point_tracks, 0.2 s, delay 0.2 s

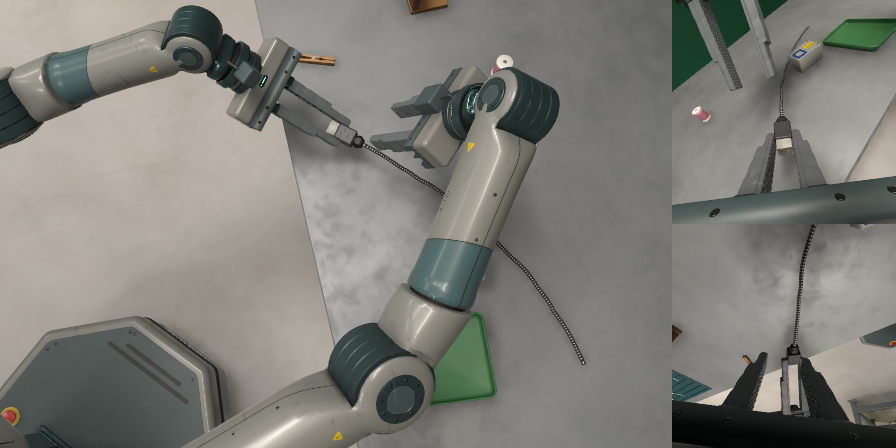R 81 -145 887, -45 -7 89, -54 81 -21, 50. L 0 -150 958, 76 40 52, -47 88 1, 25. Camera 955, 0 -26 -97
0: (438.9, 117.8, 0.781)
1: (402.1, 107.0, 0.895)
2: (377.4, 143.7, 0.880)
10: (274.0, 90.4, 0.895)
11: (328.2, 141.2, 0.958)
12: (341.4, 116.4, 0.957)

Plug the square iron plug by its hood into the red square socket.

0: (442.6, 112.9, 0.774)
1: (409.3, 105.1, 0.891)
2: (383.6, 141.3, 0.877)
10: (273.3, 107.8, 0.888)
11: (334.6, 140.5, 0.959)
12: (343.8, 120.5, 0.948)
